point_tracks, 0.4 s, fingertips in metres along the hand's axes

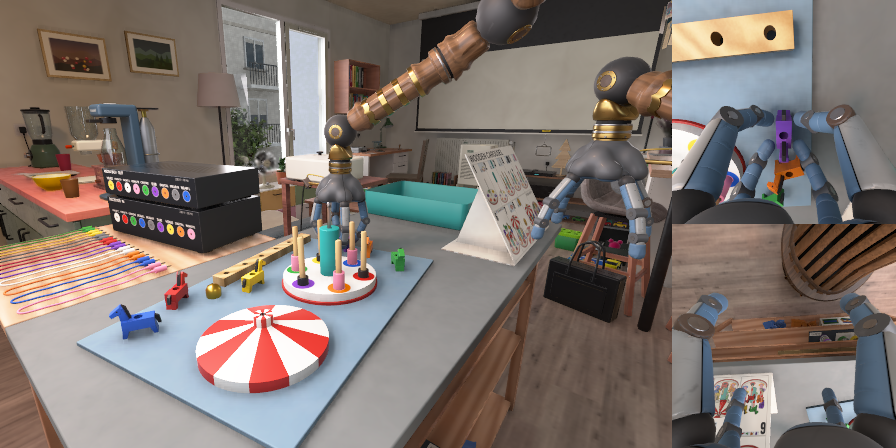R 518 14 714, 1 96 28, -100 1 -3, 195, tips 0 -110 179, 109 0 179, 0 109 179, -109 0 179. L 11 40 958, 0 96 28, -19 -27 94, 46, tips 0 33 179, 33 0 179, 0 -33 178, -33 0 179. Base. Camera 346, 0 -96 -28
0: (602.4, 170.5, 0.681)
1: (642.1, 228.9, 0.717)
2: (538.1, 230.5, 0.712)
3 thumb: (0.000, -0.110, 0.179)
4 index: (0.109, 0.000, 0.179)
5 middle: (0.000, 0.109, 0.179)
6 ring: (-0.109, 0.000, 0.179)
10: (339.1, 194.4, 0.924)
11: (336.6, 234.1, 0.989)
12: (341.5, 241.7, 0.926)
13 thumb: (0.000, 0.033, 0.179)
14 index: (0.033, 0.000, 0.179)
15 middle: (0.000, -0.033, 0.178)
16 ring: (-0.033, 0.000, 0.179)
base: (0.000, 0.000, 0.000)

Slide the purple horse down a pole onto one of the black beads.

0: (602.2, 170.5, 0.681)
1: (641.9, 228.9, 0.717)
2: (537.8, 230.6, 0.712)
10: (339.0, 194.4, 0.924)
11: (337.0, 234.8, 0.982)
12: (340.9, 240.9, 0.933)
13 thumb: (0.000, 0.025, 0.179)
14 index: (0.024, 0.000, 0.179)
15 middle: (0.000, -0.026, 0.179)
16 ring: (-0.025, 0.000, 0.179)
